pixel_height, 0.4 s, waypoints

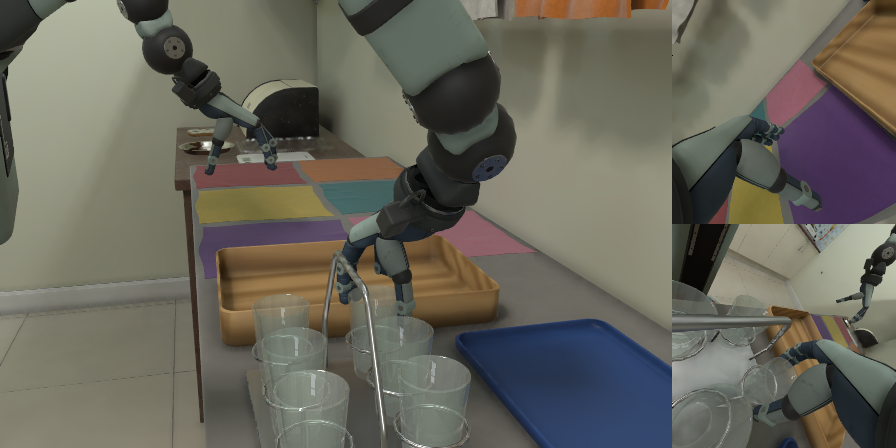R 40 262 580, 0 100 0, -62 0 79, 66, tips 13 0 105, 20 78 105, 6 78 105, -8 33 55. L -147 204 971, 0 100 0, -91 0 -40, 81, tips 13 10 103, 18 -89 104, 3 -89 105, -11 -90 102. Base. Camera 342, 0 29 96, 100 0 0

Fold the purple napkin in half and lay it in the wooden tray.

R376238147500500500501t500500500i500500500m500500500r500500500 L236169132500542499500 B500500500
